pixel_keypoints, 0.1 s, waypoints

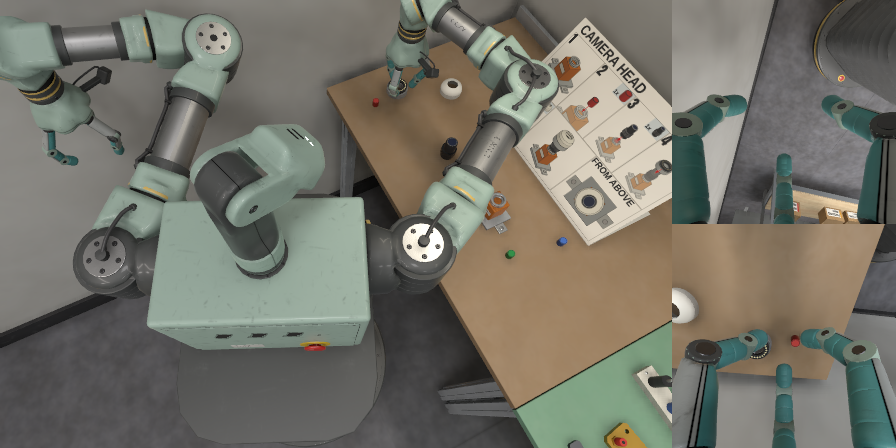R 159 -345 1052, 0 40 92, -100 3 -2, 38, tips 0 -27 147, 23 14 147, -24 14 147. L -466 -155 828, -1 39 92, 97 23 -9, 81, tips 0 49 146, 42 -24 146, -42 -24 146. Base. Camera 1781, 0 -39 -92

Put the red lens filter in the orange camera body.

R571232500577288500551289500t500500500i500500500m500500500 L222318500285388500234370501t500500500i500500500m500500500 B500495563
